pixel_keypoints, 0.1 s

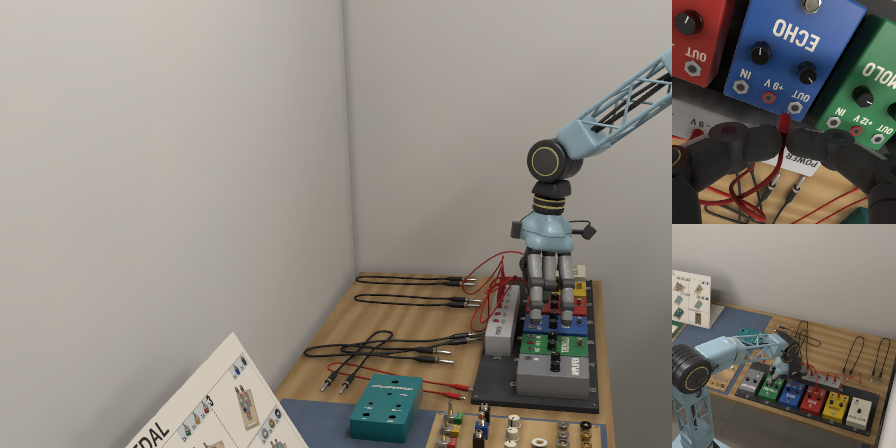R 392 144 1682, -8 96 27, 9 27 -96, 2, tips 0 -14 159, 30 95 176, 0 12 160, -30 95 176. Base. Camera 722, -5 -96 -27

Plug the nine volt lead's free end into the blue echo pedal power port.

R706526501696611499698615503t500515490i500500500m500478486r500500500 B500500500
